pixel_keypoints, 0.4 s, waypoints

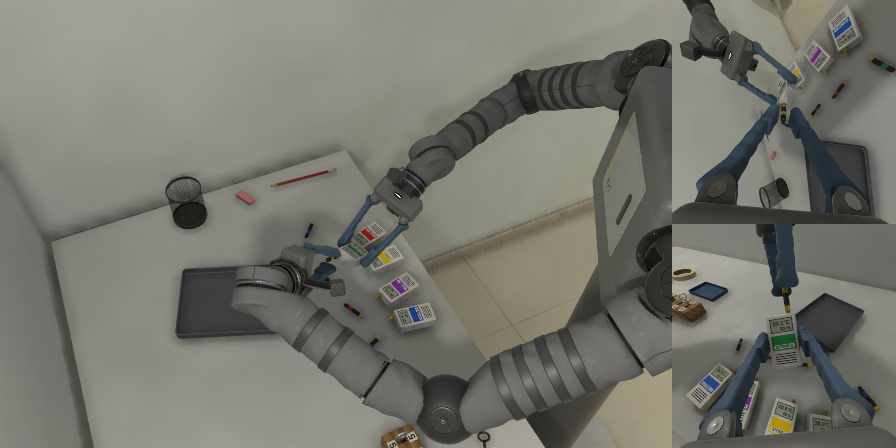R 40 55 1309, -64 76 -9, -76 -60 26, 44. L -15 70 1233, 42 -15 90, -21 94 26, 16. Camera 1170, 0 -65 -76

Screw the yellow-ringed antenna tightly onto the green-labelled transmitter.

R555472500528551501509526499 L462573500490559498492545502
